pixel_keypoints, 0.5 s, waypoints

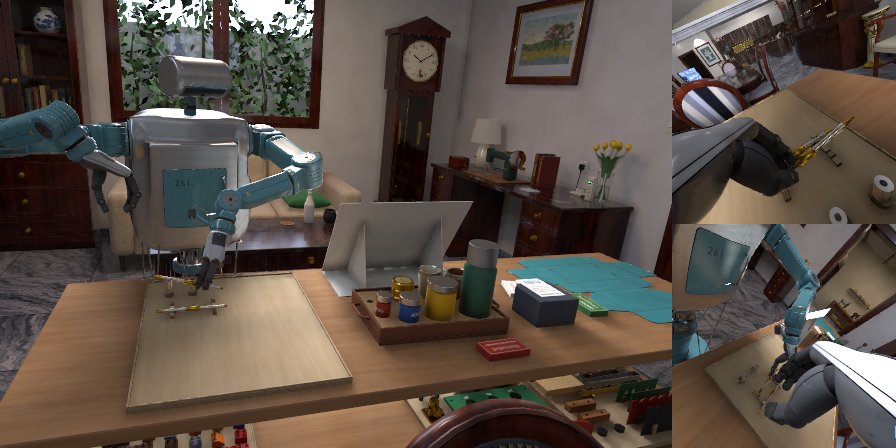R -517 -41 1109, -6 96 27, 89 -7 45, 29, tips 15 25 125, 24 69 125, 6 69 125. L -343 152 1210, -34 92 18, -27 -28 92, 3, tips 15 -37 124, 24 -55 125, 6 -55 125. Base. Camera 1391, 6 -96 -28

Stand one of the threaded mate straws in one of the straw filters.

R329383554323458541339453563t500500500i500500501m500500500 L401524532362559510361562516t501489496i499505498m499505498 B500500500
